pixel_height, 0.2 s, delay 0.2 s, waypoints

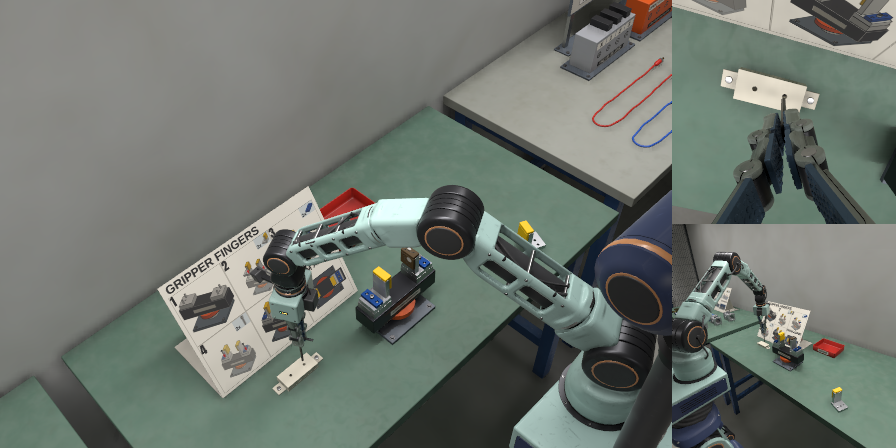R -159 1295 878, 0 100 1, 29 0 96, 4. Base. Camera 1426, -4 73 68, 100 6 0

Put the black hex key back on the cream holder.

R300340115500500500496 B500500500
